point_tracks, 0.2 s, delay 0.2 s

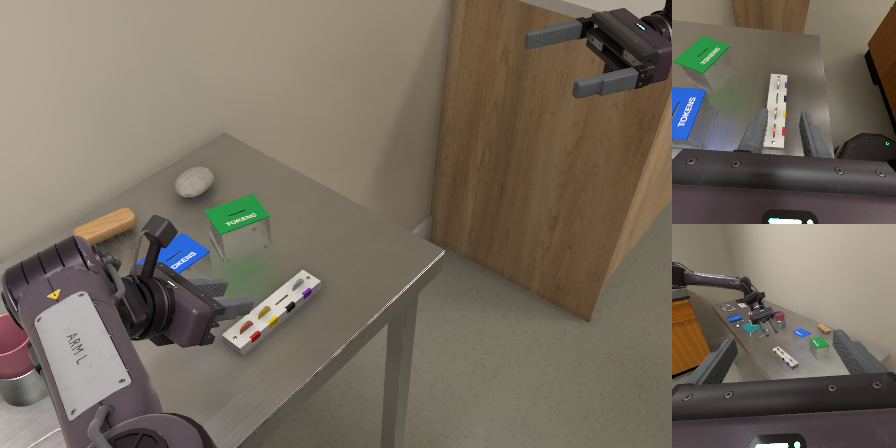R 271 -197 852, -96 24 -15, -27 -65 71, 110. L -130 90 857, 54 2 84, 76 42 -50, 36. Camera 1597, -1 -75 -67
0: (645.1, 41.6, 0.870)
1: (585.5, 88.8, 0.806)
2: (532.1, 37.0, 0.898)
10: (154.9, 304.1, 0.756)
11: (244.9, 307.2, 0.843)
12: (213.8, 285.5, 0.871)

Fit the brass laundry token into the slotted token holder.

0: (645.2, 41.6, 0.870)
1: (585.6, 88.9, 0.806)
2: (532.1, 36.9, 0.898)
10: (180.7, 305.0, 0.809)
11: (261.9, 308.4, 0.897)
12: (231.9, 288.0, 0.924)
